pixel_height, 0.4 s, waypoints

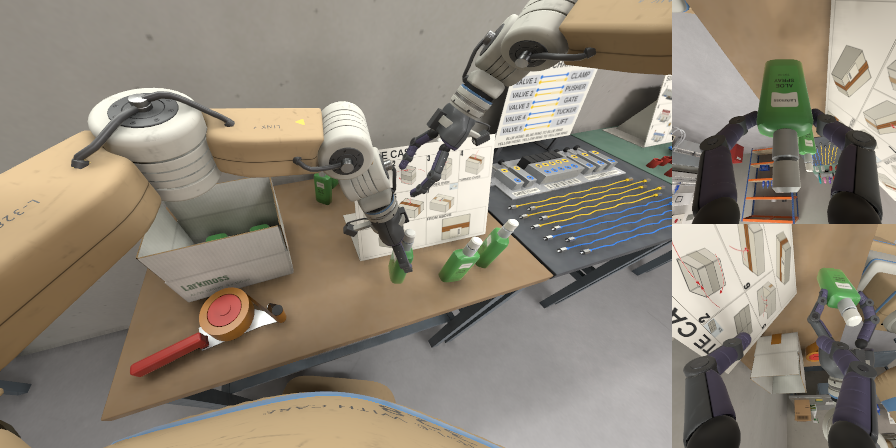R 159 293 398, -41 91 -2, 5 0 -100, 78, tips 0 -47 146, 0 47 147. L 152 415 286, 47 88 1, -2 0 100, 54, tips 0 36 146, 0 -34 146. Base. Head 4 48. Camera 564, 0 75 66, 100 0 0

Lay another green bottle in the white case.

R409175271500500500501t500500500i500500499 L366209252528537524485t500477494i500534489 B500500500
